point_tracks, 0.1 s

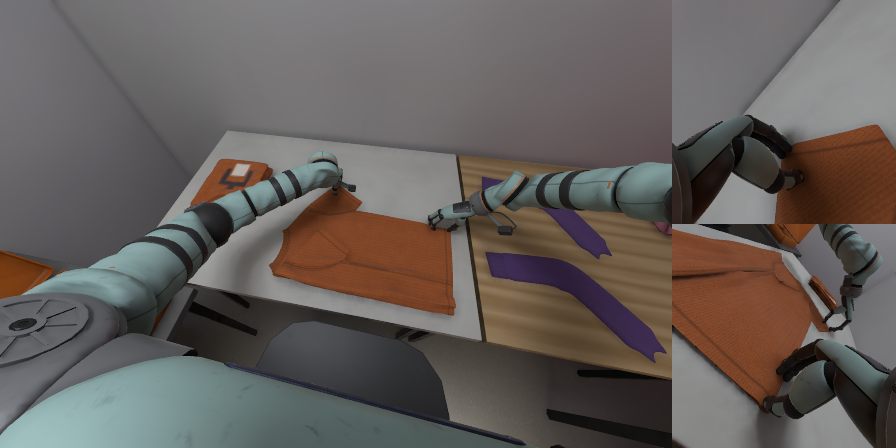R 316 12 669, 2 54 84, -97 -19 15, 30, tips 13 18 104, 18 60 105, 4 61 105. L 2 -118 760, 2 54 84, -19 83 -52, 25, tips 13 -21 104, 18 -58 105, 4 -59 105. Base. Head 12 52. Camera 1389, -2 -54 -84
0: (458.8, 202.3, 0.568)
1: (449.7, 228.7, 0.665)
2: (432.2, 225.4, 0.673)
3: (0.013, 0.018, 0.104)
4: (0.018, 0.060, 0.105)
5: (0.004, 0.061, 0.105)
10: (334.9, 160.8, 0.659)
11: (334.4, 193.2, 0.749)
12: (337.0, 183.2, 0.772)
13: (0.013, -0.021, 0.104)
14: (0.018, -0.058, 0.105)
15: (0.004, -0.059, 0.105)
base: (0.000, 0.000, 0.000)
head: (0.210, 0.907)

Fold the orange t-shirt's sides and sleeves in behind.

0: (457.3, 202.6, 0.571)
1: (446.8, 228.6, 0.669)
2: (432.6, 225.9, 0.675)
3: (0.013, 0.023, 0.104)
4: (0.018, 0.055, 0.105)
5: (0.004, 0.057, 0.105)
10: (334.8, 161.5, 0.660)
11: (334.5, 192.7, 0.752)
12: (336.6, 184.7, 0.771)
13: (0.013, -0.026, 0.104)
14: (0.018, -0.054, 0.105)
15: (0.004, -0.054, 0.105)
head: (0.213, 0.904)
